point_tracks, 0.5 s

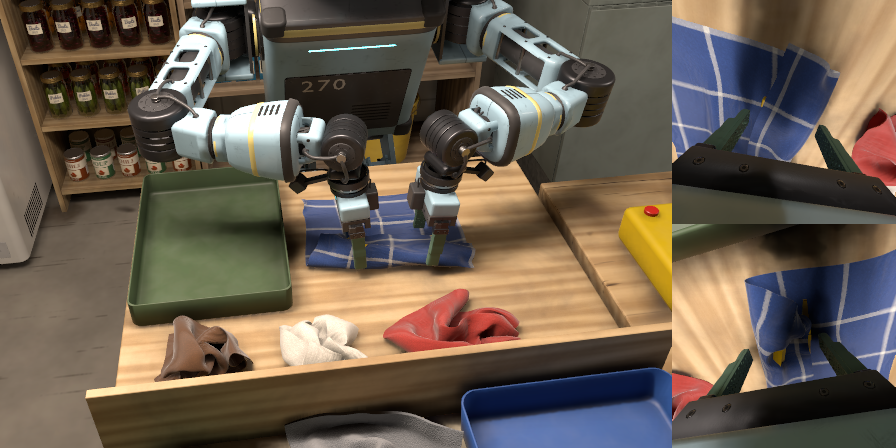R 34 33 1244, 10 78 62, -14 -61 78, 92. L 158 27 1246, -9 78 61, 13 62 -77, 92. Base. Camera 832, -1 -78 -62
0: (348.4, 186.8, 1.169)
1: (359.7, 262.9, 1.200)
2: (349.4, 222.5, 1.288)
10: (437.5, 182.7, 1.173)
11: (432.6, 259.6, 1.203)
12: (418.0, 219.0, 1.289)
base: (0.000, 0.000, 0.000)

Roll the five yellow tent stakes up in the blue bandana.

0: (348.4, 194.9, 1.180)
1: (359.5, 270.1, 1.211)
2: (349.4, 229.7, 1.299)
10: (436.5, 190.6, 1.183)
11: (431.7, 266.5, 1.214)
12: (417.3, 225.8, 1.300)
